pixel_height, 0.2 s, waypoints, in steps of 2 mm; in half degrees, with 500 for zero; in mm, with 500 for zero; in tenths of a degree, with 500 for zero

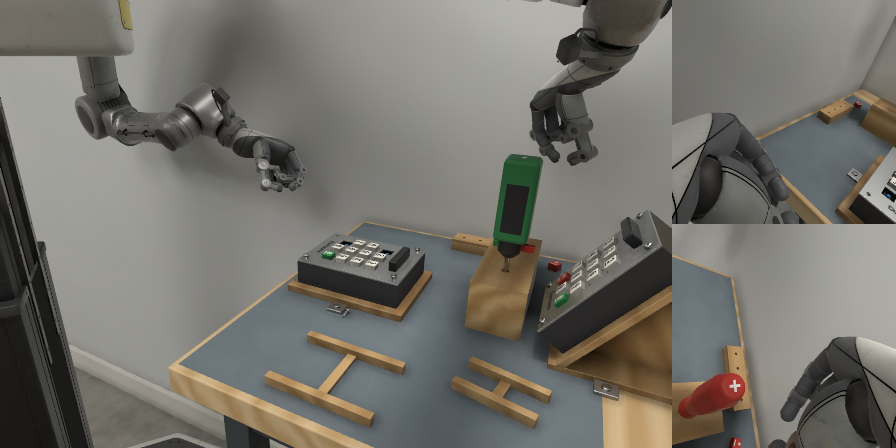R 326 147 628, 27 96 -2, -27 9 96, 8, tips 17 33 123, 18 69 124, 7 47 80, -11 43 71. L -93 251 817, 32 69 -65, -85 -9 -52, 3, tips 17 -36 122, 18 -65 124, 7 -47 81, -11 -44 71. Base. Camera 1230, 0 36 93, 100 -1 0

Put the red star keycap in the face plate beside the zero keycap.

R564237472499477499499t500500500i499500500m500500500r500500500 L285188490500500500501t500501500i500500500m500500500r500500501 B500500500
